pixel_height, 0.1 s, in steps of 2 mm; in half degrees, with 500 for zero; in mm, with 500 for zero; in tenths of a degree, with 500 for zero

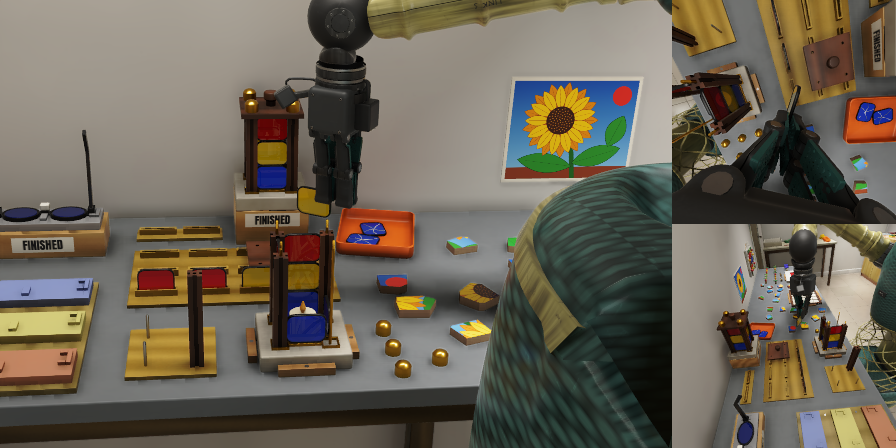R 16 458 1167, 0 100 0, 42 0 91, 3. Base. Camera 1426, 1 40 92, 100 -3 0

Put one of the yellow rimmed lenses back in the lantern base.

R336177500500537500497 B500500500
